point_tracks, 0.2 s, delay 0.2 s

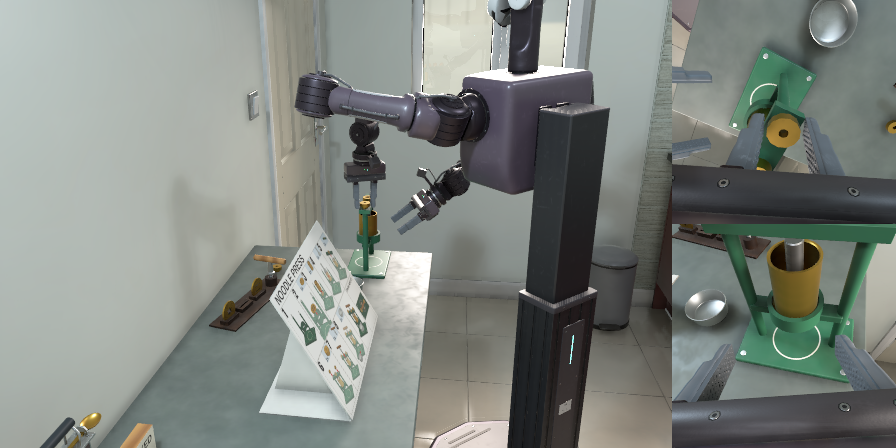R 188 -1 1876, -80 59 13, -10 -35 93, 93. L 83 -59 1795, 2 93 36, -98 9 -18, 36. Base. Camera 809, -3 -93 -36
0: (430.5, 198.9, 1.860)
1: (401.6, 229.5, 1.823)
2: (394.2, 216.4, 1.928)
10: (363.6, 161.9, 1.752)
11: (354.5, 203.3, 1.790)
12: (373.4, 201.6, 1.800)
base: (0.000, 0.000, 0.000)

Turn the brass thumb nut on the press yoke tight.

0: (430.6, 198.8, 1.860)
1: (401.6, 229.3, 1.823)
2: (394.3, 216.3, 1.929)
10: (363.8, 162.2, 1.752)
11: (361.2, 203.3, 1.791)
12: (367.1, 202.0, 1.800)
